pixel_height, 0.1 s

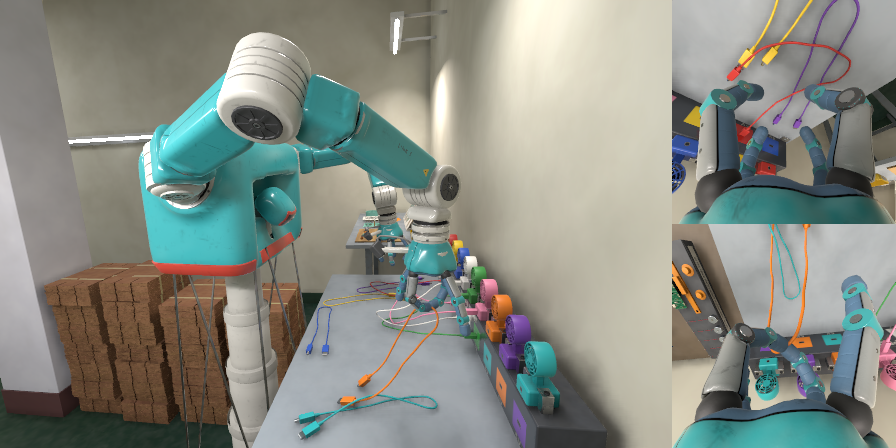R 147 267 546, -1 100 1, 87 1 49, 0, tips 0 -3 109, 76 0 122, 0 4 109, -76 0 122. L 175 342 1102, 13 99 8, -97 11 23, 60, tips 0 37 123, 36 0 123, 0 -37 124, -36 0 123. Base. Camera 465, -1 19 98, 100 5 0

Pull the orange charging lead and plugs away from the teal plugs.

R424286238500500500500t500519478i500500500m500472464r500500500 L392257123500500500501t500500500i500500500m500500500r501500499 B500500500
